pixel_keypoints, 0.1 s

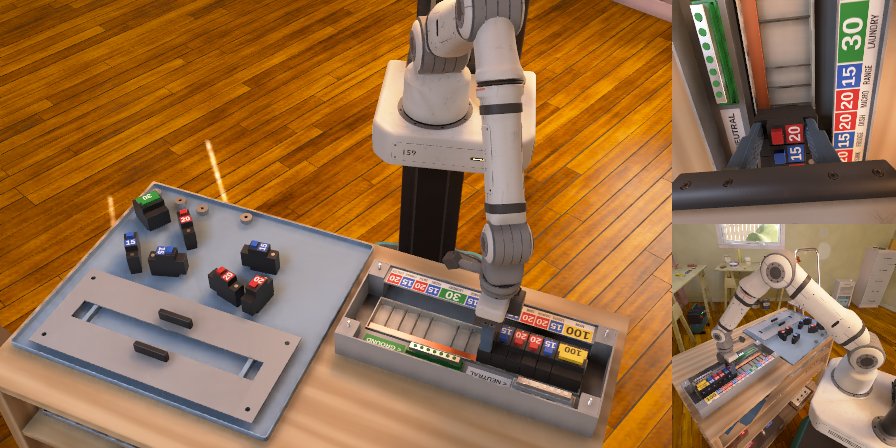R 275 193 1446, 1 74 68, 40 -63 67, 49. Base. Camera 2003, -2 -73 -68

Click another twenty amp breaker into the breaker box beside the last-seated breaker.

R662591501647682500659637502 B500500500
